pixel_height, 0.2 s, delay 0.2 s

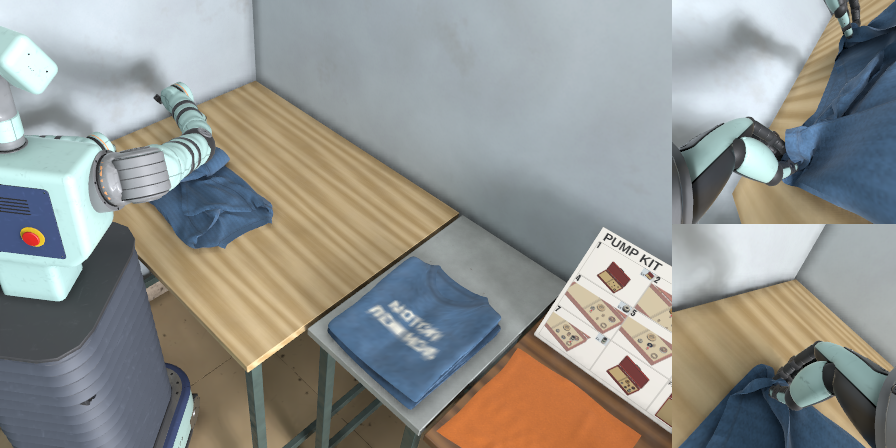R -394 1138 1559, -24 97 -1, 63 17 76, 1, tips 13 32 104, 18 46 105, 4 46 104. L -593 1143 1387, -4 99 13, 23 14 -96, 0, tips 14 -34 103, 18 -46 105, 4 -46 104. Base. Camera 1174, 3 69 72, 100 -5 0

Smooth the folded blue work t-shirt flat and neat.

R188130048505497495499t502518492i499487494m500495498 L113168031t501484493i499512495m500504498 B500500500
